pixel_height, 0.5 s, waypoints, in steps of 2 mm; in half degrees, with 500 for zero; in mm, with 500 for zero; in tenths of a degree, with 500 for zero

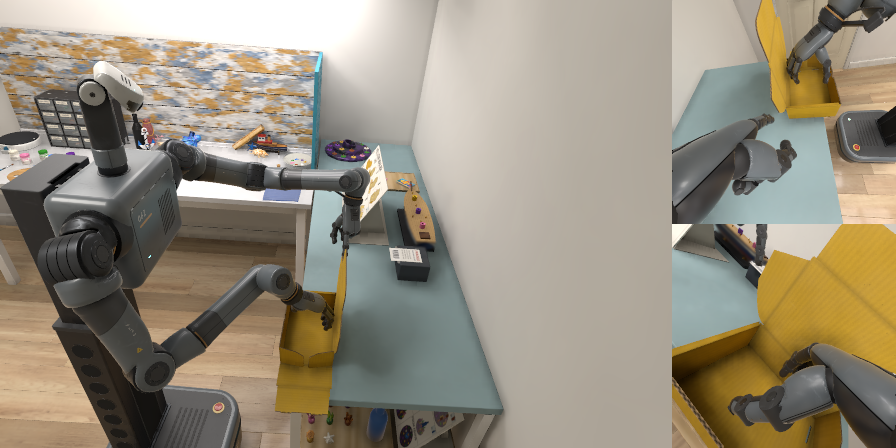R -12 908 817, 0 100 0, 98 0 22, 63, tips 64 6 115, 27 86 125, 6 86 125, -16 86 121. L 54 806 1107, -42 87 27, -36 -43 82, 3, tips 39 -71 102, 33 -142 97, 6 -38 67, -12 -32 64. Base. Camera 1838, 4 56 83, 100 -7 0

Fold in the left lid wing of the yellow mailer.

R311333436501500499501t469499508i500500500m500500500r500500500 L335242512500500500501t500500500i500500500m500498498r500495495
